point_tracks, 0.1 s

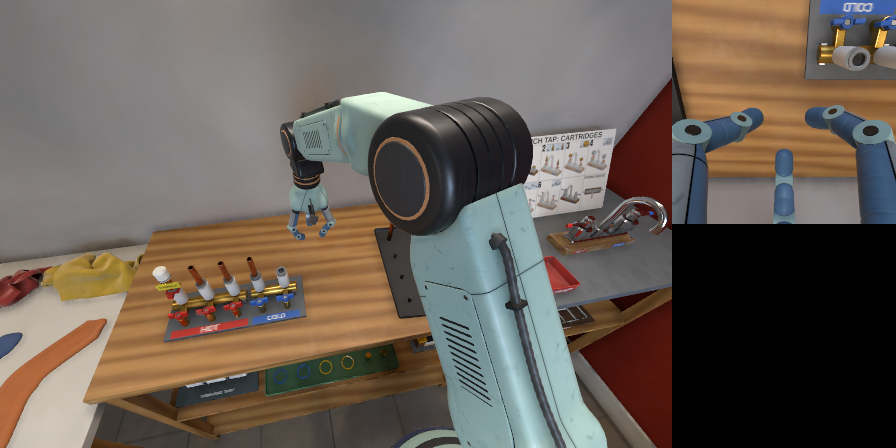R -65 15 688, 0 73 69, -95 -22 23, 43, tips 0 -30 146, 26 15 147, -25 15 146. Base. Head -11 45. Camera 1561, 0 -71 -71
0: (307.2, 191.8, 0.606)
1: (321.6, 231.3, 0.681)
2: (299.4, 225.9, 0.696)
3: (0.000, -0.030, 0.146)
4: (0.026, 0.015, 0.147)
5: (-0.025, 0.015, 0.146)
base: (0.000, 0.000, 0.000)
head: (-0.184, 0.787)

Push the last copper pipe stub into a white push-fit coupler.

0: (328.3, 187.6, 0.630)
1: (340.3, 226.1, 0.705)
2: (318.3, 220.9, 0.720)
3: (0.000, -0.029, 0.147)
4: (0.027, 0.015, 0.146)
5: (-0.026, 0.015, 0.146)
